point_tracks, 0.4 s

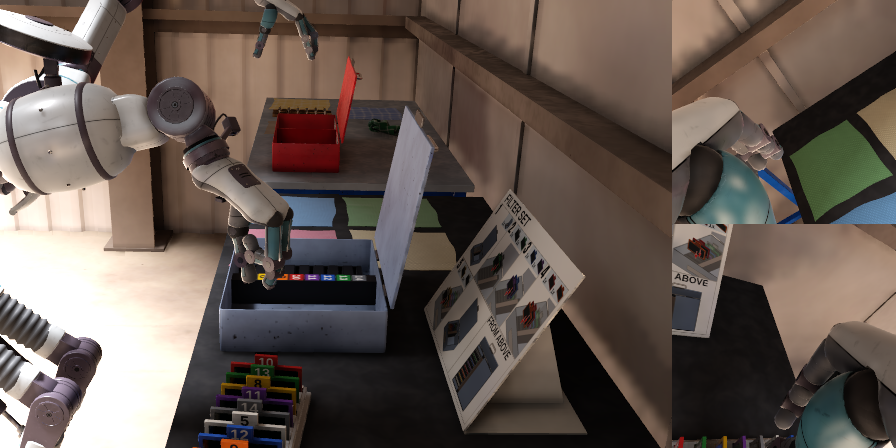R -110 70 1079, -2 94 34, 83 21 -52, 3, tips 21 41 154, 24 74 155, 9 54 93. L -137 -456 2014, -3 94 34, -100 -2 -4, 119, tips 21 13 152, 30 -130 154, 6 -130 154. Base. Camera 1535, 3 -94 -34
0: (257.0, 192.0, 1.039)
1: (252.0, 270.5, 1.085)
2: (264.3, 274.4, 1.073)
3: (0.021, 0.041, 0.154)
4: (0.024, 0.074, 0.155)
5: (0.009, 0.054, 0.093)
10: (283.8, 4.7, 1.974)
11: (257.3, 50.9, 2.011)
12: (309.7, 52.2, 2.017)
13: (0.021, 0.013, 0.152)
14: (0.030, -0.130, 0.154)
15: (0.006, -0.130, 0.154)
base: (0.000, 0.000, 0.000)

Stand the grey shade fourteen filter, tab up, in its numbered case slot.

0: (256.1, 199.0, 1.036)
1: (251.3, 277.5, 1.083)
2: (263.1, 281.5, 1.071)
4: (0.023, 0.075, 0.155)
10: (283.9, 4.7, 1.974)
11: (257.4, 50.9, 2.012)
12: (309.8, 52.2, 2.017)
